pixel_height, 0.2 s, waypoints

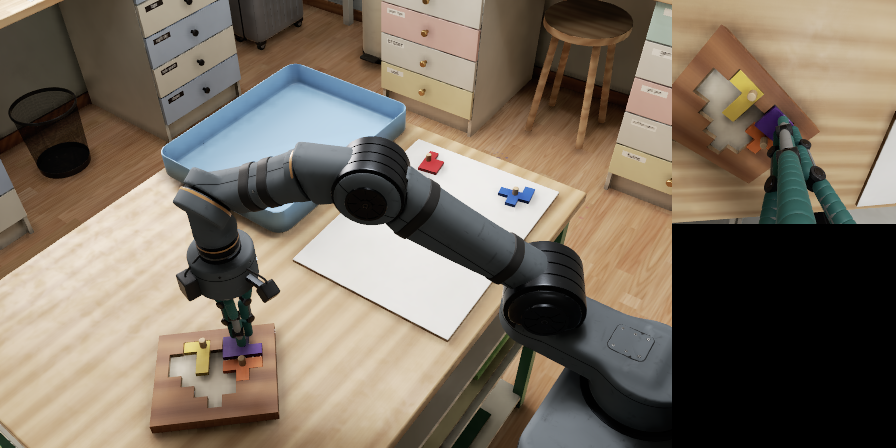R -201 914 714, 2 100 -1, -12 1 99, 10. Camera 957, -3 68 73, 100 5 0

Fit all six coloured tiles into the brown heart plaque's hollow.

R240334040500502500496
